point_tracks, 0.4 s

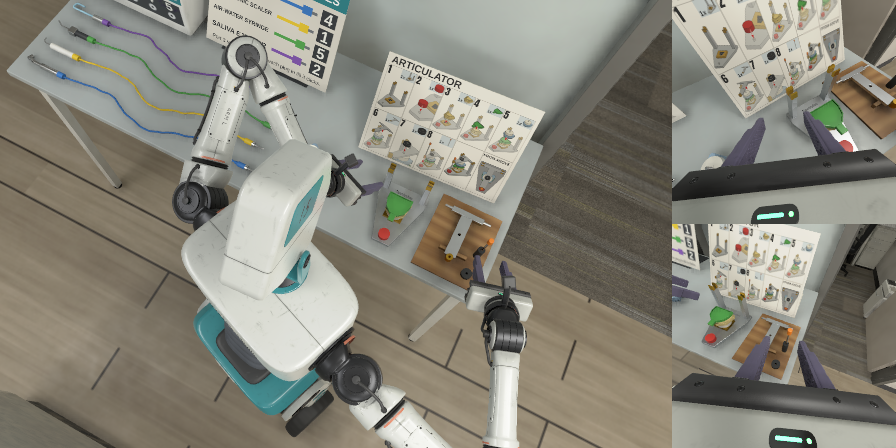R 360 96 1292, 12 -47 87, 98 21 -3, 52. L 83 -128 1449, 53 -16 83, 63 73 -26, 72. Base. Camera 1426, 5 -36 -93
0: (495.8, 293.9, 1.187)
1: (474.0, 260.7, 1.293)
2: (504.2, 267.2, 1.291)
10: (342.9, 178.4, 1.349)
11: (377.9, 186.8, 1.437)
12: (355.4, 161.8, 1.460)
base: (0.000, 0.000, 0.000)

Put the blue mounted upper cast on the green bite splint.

0: (495.7, 293.7, 1.188)
1: (473.9, 260.6, 1.294)
2: (504.2, 267.1, 1.292)
10: (320.5, 146.8, 1.388)
11: (356.6, 163.5, 1.470)
12: (340.6, 136.2, 1.497)
